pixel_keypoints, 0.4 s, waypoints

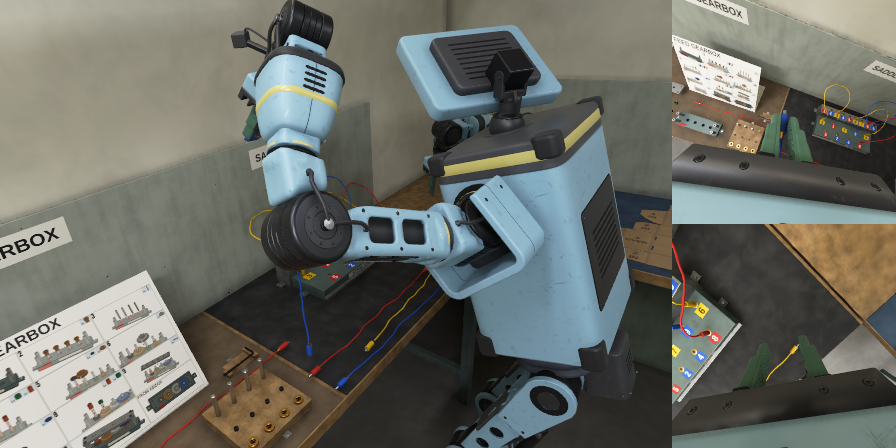R 341 -113 1442, 2 81 59, 96 -18 21, 40. L -149 -170 790, -48 57 66, 53 -41 74, 11. Base. Camera 760, -8 -90 -44

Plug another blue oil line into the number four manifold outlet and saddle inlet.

R605399500 L456296646451356647442358667 B500500500
